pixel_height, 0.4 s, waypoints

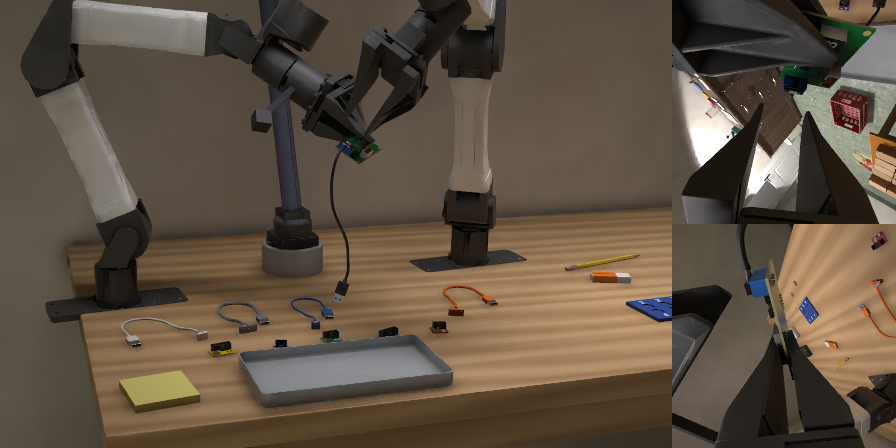R 41 242 1338, 82 50 -29, -42 86 29, 9. L 35 208 1294, -62 69 -37, 78 53 -33, 33. Camera 501, 1 26 97, 100 -2 0

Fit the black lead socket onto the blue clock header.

R359142257499501502491 L359122291498499499500
